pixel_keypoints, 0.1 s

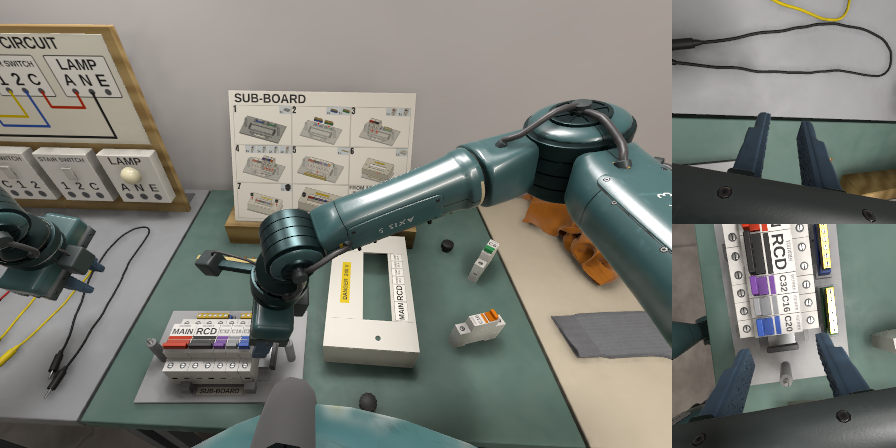R -113 160 464, -32 66 68, -8 -73 68, 58. L -417 90 513, -15 47 87, 12 -87 49, 27. Base. Head -7 43. Camera 539, 0 -73 -68

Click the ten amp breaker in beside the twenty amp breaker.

R478584457469679496455602476 L205536499 B500500500 E500500
